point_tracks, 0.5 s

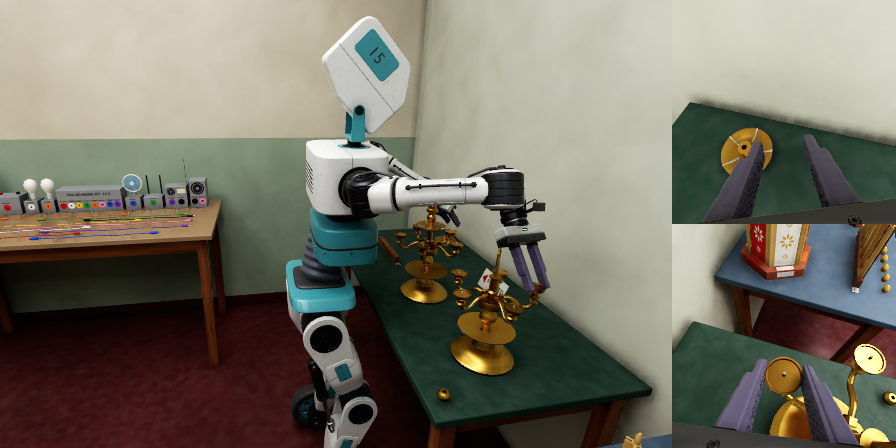R 536 165 1026, 18 94 -30, -94 8 -32, 42. L 549 -9 1808, 57 54 62, 57 29 -77, 48. Base. Camera 741, 2 -94 -34
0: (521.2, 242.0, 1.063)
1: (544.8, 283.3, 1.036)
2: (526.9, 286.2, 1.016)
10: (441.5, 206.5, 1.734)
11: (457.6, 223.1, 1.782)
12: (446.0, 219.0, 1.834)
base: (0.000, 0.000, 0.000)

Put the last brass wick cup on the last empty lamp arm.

0: (520.4, 247.3, 1.068)
1: (542.5, 288.7, 1.040)
2: (527.5, 291.3, 1.023)
10: (441.5, 206.5, 1.734)
11: (457.5, 223.1, 1.782)
12: (445.9, 218.9, 1.834)
